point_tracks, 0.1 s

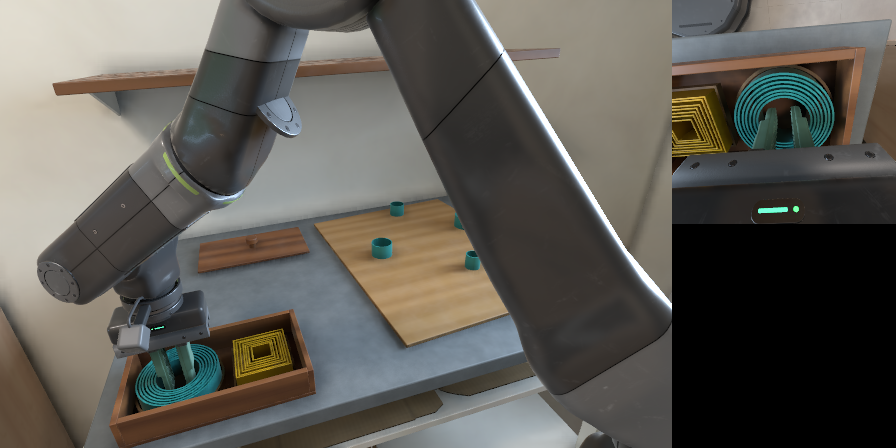R -220 215 531, 6 90 42, -95 18 -24, 17. Base. Camera 437, -5 -90 -42
0: (156.4, 306.6, 0.480)
1: (192.2, 372.2, 0.535)
2: (164.7, 379.3, 0.527)
base: (0.000, 0.000, 0.000)

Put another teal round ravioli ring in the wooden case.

0: (154.2, 301.9, 0.477)
1: (190.4, 368.4, 0.533)
2: (162.7, 375.4, 0.524)
